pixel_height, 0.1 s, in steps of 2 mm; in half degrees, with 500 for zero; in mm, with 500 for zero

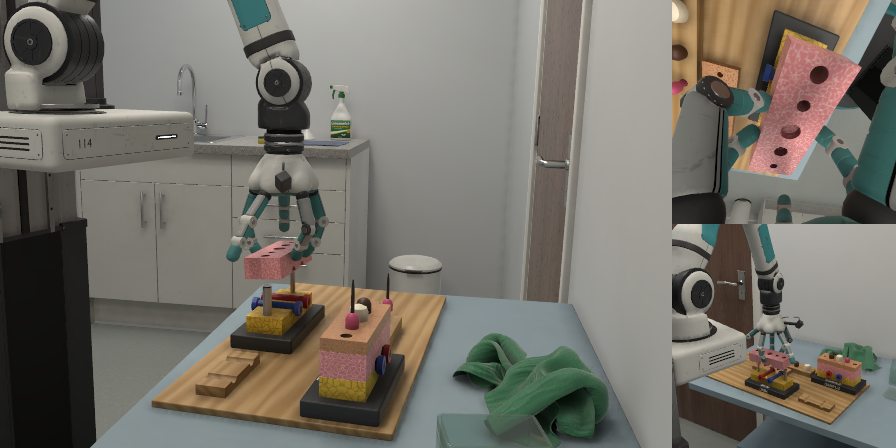R -76 247 1061, 0 100 0, -64 0 77, 110, tips 0 -31 143, 112 -36 129, 22 34 150, -69 95 129, -33 -10 146. Camera 1170, 0 19 98, 100 -2 0

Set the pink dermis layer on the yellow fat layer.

R283249461501500502485t500511495i500499499m491482494r500500500l503501499
